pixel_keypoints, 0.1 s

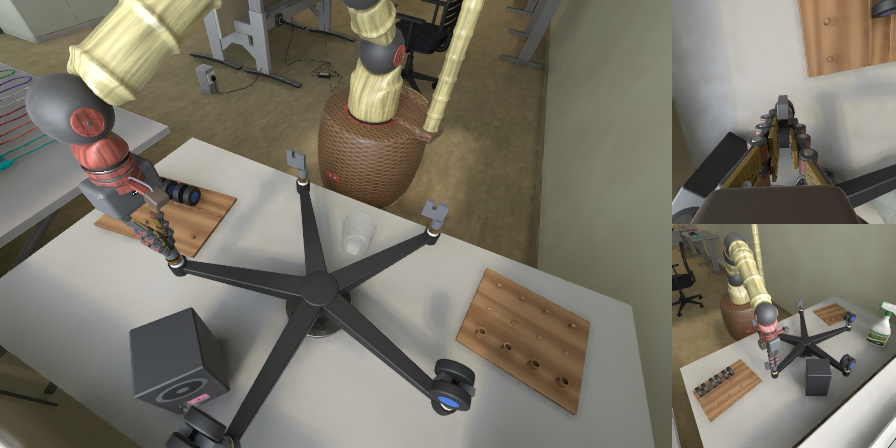R -337 34 586, -5 63 78, 44 -69 58, 11. Base. Camera 679, 6 -63 -78

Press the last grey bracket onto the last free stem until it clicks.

R299464508324532512332521501 B500500500
